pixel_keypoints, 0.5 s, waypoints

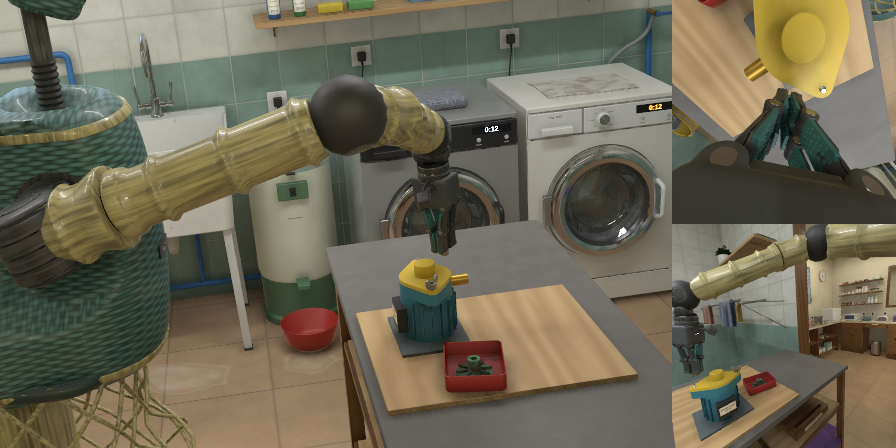R 217 35 1935, 17 90 40, -75 -15 64, 3. Camera 934, -9 -93 -36

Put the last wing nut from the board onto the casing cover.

R587436514594520513587518508
